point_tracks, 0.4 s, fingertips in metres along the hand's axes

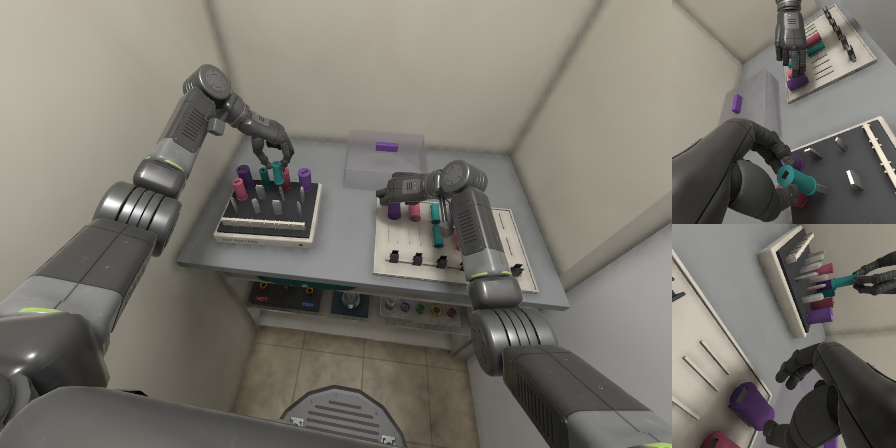R 168 -63 771, 7 10 99, -99 -9 8, 44, tips 15 18 124, 24 76 125, 6 76 125, -10 40 66, -21 39 60. L -156 -153 720, 0 62 78, -99 13 -11, 17, tips 14 -32 124, 24 -63 125, 5 -64 125, -10 -43 56, -22 -42 51. Base. Head 9 51. Camera 643, 0 -62 -78
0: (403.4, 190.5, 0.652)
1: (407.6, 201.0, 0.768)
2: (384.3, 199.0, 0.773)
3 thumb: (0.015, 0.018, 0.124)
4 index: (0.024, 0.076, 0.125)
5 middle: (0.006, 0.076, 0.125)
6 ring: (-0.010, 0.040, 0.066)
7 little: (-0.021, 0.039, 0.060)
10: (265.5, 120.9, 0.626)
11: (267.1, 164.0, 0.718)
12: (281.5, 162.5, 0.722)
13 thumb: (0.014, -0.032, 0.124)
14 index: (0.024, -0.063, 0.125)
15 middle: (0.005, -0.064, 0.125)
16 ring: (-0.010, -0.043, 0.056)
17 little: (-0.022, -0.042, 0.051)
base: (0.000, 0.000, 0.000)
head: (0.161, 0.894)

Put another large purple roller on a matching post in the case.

0: (402.4, 193.9, 0.667)
1: (406.5, 203.7, 0.784)
2: (383.7, 201.7, 0.789)
5 middle: (0.007, 0.076, 0.125)
7 little: (-0.022, 0.039, 0.059)
10: (263.7, 123.7, 0.629)
11: (269.7, 166.2, 0.722)
12: (278.2, 165.1, 0.724)
13 thumb: (0.017, -0.055, 0.116)
14 index: (0.022, -0.050, 0.120)
15 middle: (0.006, -0.053, 0.120)
head: (0.158, 0.894)
